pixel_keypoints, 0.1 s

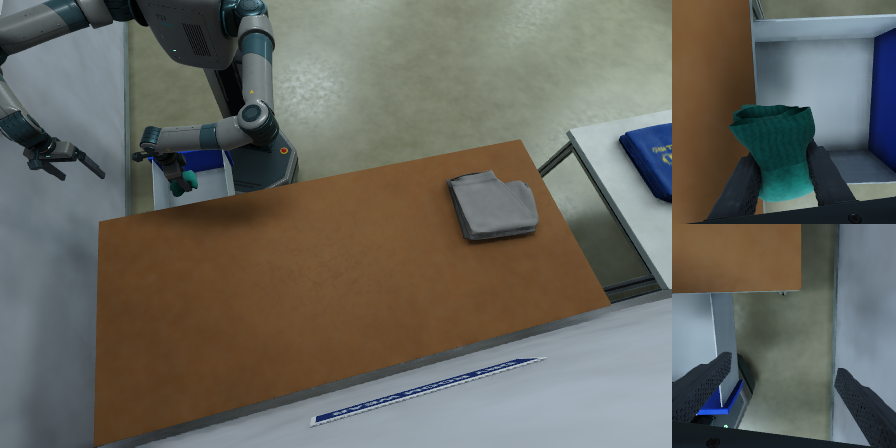R -896 -171 1178, -3 38 92, -100 5 -6, 124. L -567 -155 1271, -3 39 92, -35 -87 36, 43. Base. Camera 2034, 4 -39 -92

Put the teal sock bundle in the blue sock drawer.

R222397500 L338412500349428498352446501 B493495501
